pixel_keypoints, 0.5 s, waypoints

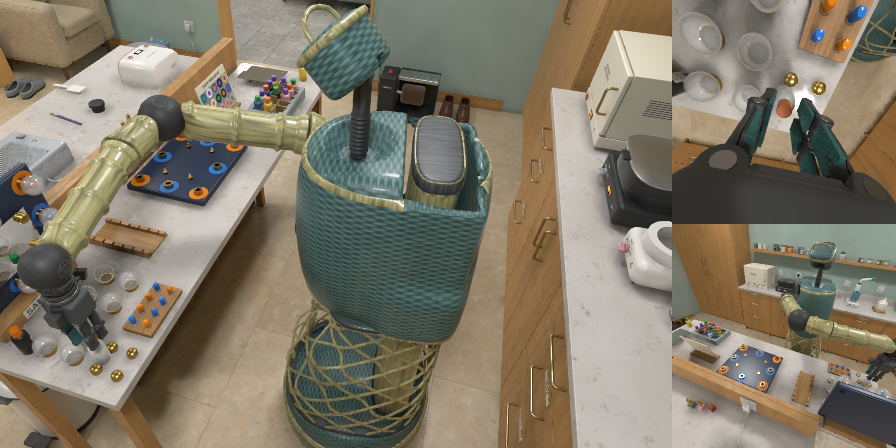R -547 244 1036, -2 71 70, 96 22 -19, 30. Base. Camera 1015, 2 -71 -70

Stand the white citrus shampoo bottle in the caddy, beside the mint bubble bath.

R237622512247665510266674511 B500500500
